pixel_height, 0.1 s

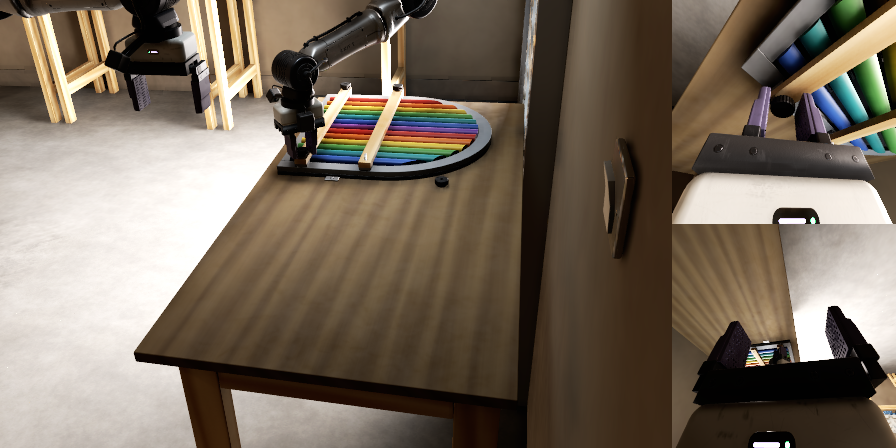R -280 371 1042, 0 100 0, -97 0 24, 94. L -108 611 1372, 0 100 1, 91 0 42, 33. Base. Camera 669, -3 50 86, 100 6 0

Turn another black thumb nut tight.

R171100298 L301148058499500500484 B500500500
